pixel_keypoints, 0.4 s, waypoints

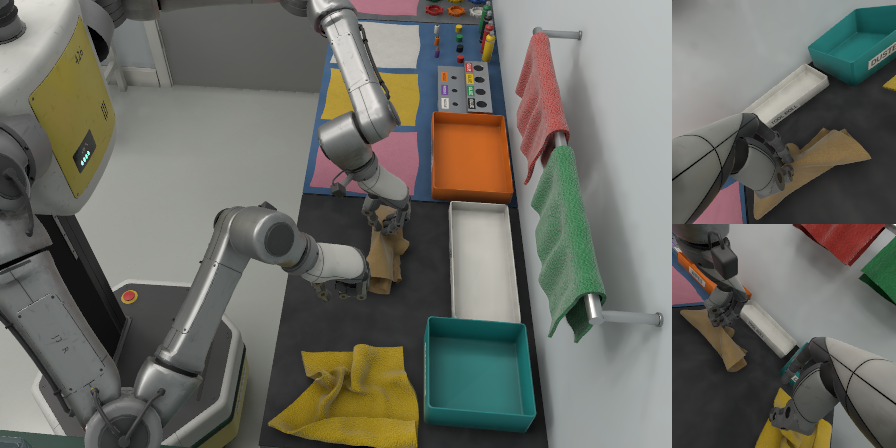R 12 116 1069, 5 64 77, 99 -16 6, 24, tips 14 23 134, 16 78 135, 7 47 81, -11 43 71. L 90 5 1258, -13 63 77, -99 -15 -5, 0, tips 18 -47 130, 24 -61 134, 6 -63 133, -11 -69 130. Base. Camera 1036, 0 -64 -77

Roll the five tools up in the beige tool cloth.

R503536500496602500518596500t500500500i500500500m500500500r500500499 L561448505531499500540503503t500491497i499508498m500503500r500500500 B500500500
